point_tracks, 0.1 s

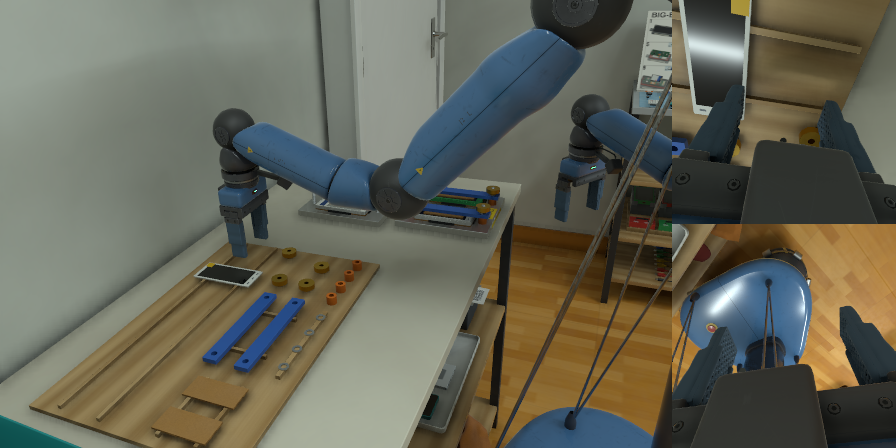R 546 -33 1312, 6 90 43, 86 -26 43, 94. L -165 34 1122, 6 90 44, 40 -43 81, 68. Base. Camera 567, -6 -90 -44
0: (583.0, 158.0, 1.260)
1: (558.7, 214.8, 1.287)
2: (593.4, 202.0, 1.336)
10: (241.2, 182.9, 1.069)
11: (261.0, 230.4, 1.157)
12: (237.2, 250.9, 1.086)
base: (0.000, 0.000, 0.000)

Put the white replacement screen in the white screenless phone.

0: (583.0, 158.0, 1.259)
1: (558.7, 214.8, 1.287)
2: (593.4, 202.0, 1.336)
10: (222.7, 192.3, 1.037)
11: (244.0, 240.6, 1.125)
12: (218.7, 262.3, 1.054)
